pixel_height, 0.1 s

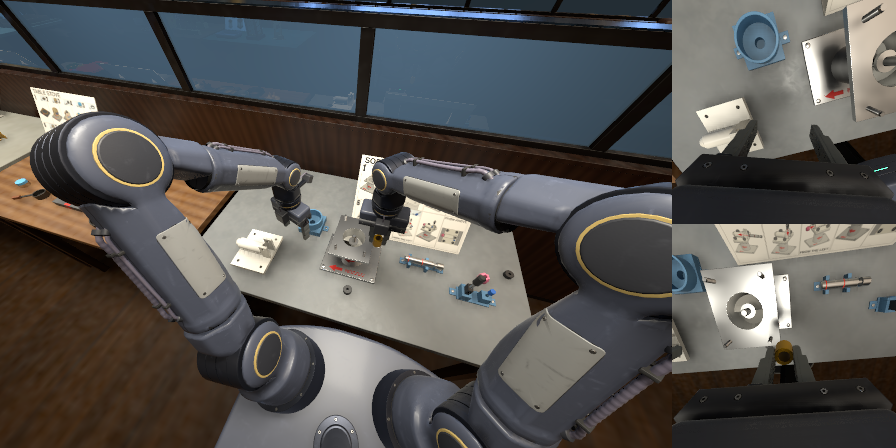R 115 507 340, 0 100 -1, 96 -1 -28, 24. L -126 569 419, 1 100 0, 79 -1 -61, 75. Base. Camera 743, 0 79 61, 100 0 0

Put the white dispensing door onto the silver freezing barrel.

R363227226501500500491 L277230159501548501500 B500500500
